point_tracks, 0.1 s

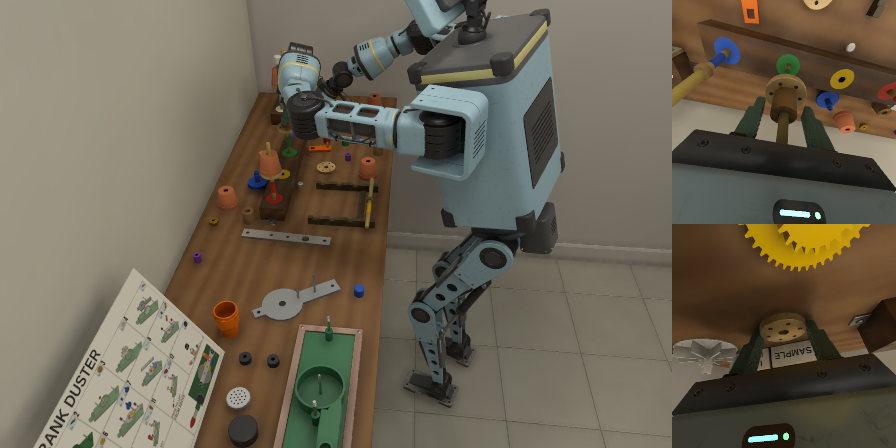R -91 -401 2060, -55 59 59, -12 65 -75, 60. L -156 -339 1739, -24 71 66, -12 65 -75, 51. Base. Camera 1877, -2 -76 -65
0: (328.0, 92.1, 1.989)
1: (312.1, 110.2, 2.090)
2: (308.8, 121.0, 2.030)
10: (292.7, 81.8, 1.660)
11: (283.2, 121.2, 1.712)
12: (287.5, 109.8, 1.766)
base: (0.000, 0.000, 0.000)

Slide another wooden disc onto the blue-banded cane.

0: (327.7, 87.5, 1.976)
1: (311.7, 106.3, 2.075)
2: (308.6, 116.3, 2.019)
10: (286.6, 80.5, 1.657)
11: (277.0, 119.9, 1.709)
12: (281.7, 108.5, 1.763)
